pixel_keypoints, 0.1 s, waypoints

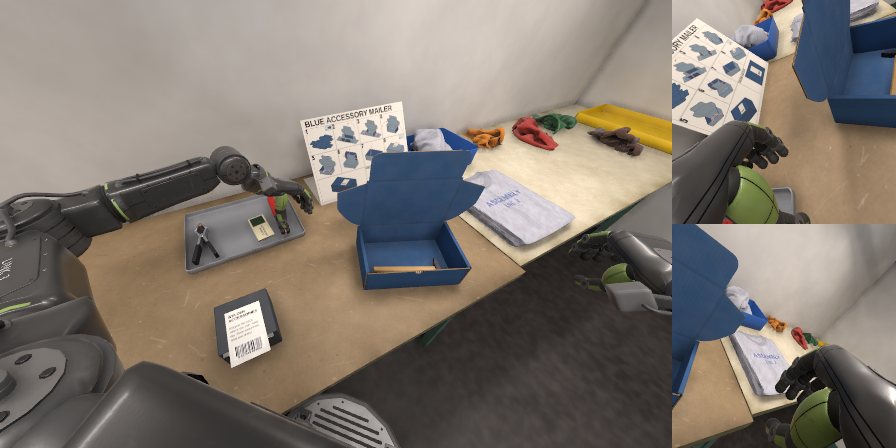R 419 73 394, 13 35 93, 28 -91 31, 29, tips 15 25 124, 21 69 125, 4 69 125, -12 69 121, -27 71 109. L -107 -20 641, 14 77 63, -69 53 -49, 65, tips 15 -7 124, 21 -87 125, 4 -87 125, -12 -87 122, -27 -90 109. Base. Head 18 46. Camera 585, 0 -69 -72

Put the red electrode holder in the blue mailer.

R827536498743586496742540501t500500500i500500500m500500500r500501500l500500500 L437418565434480579458464557t500500500i500500500m500500500r500500500l500500500 B500501500 E499500
